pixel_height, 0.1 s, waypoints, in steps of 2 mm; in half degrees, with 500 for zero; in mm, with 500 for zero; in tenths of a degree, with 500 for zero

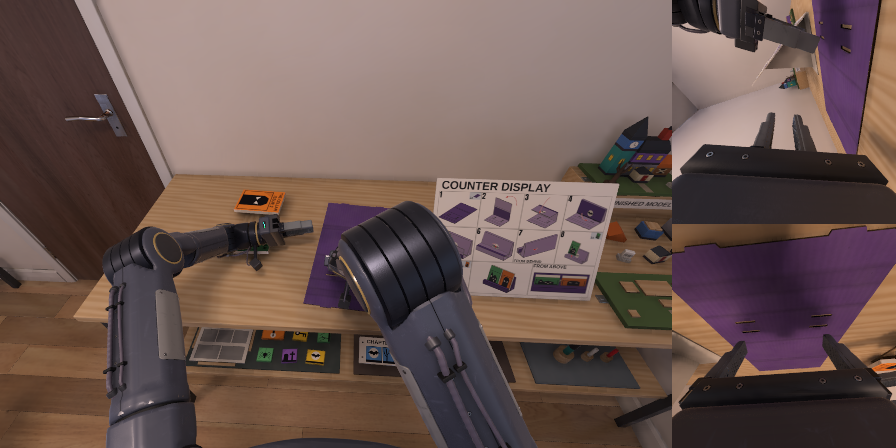R 49 650 507, 9 82 56, -99 0 15, 110. L -74 589 593, 99 -7 13, 2 91 41, 25. Base. Camera 1481, 0 70 72, 100 0 0

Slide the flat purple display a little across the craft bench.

R353270405500501501500 L307226446 B500500500
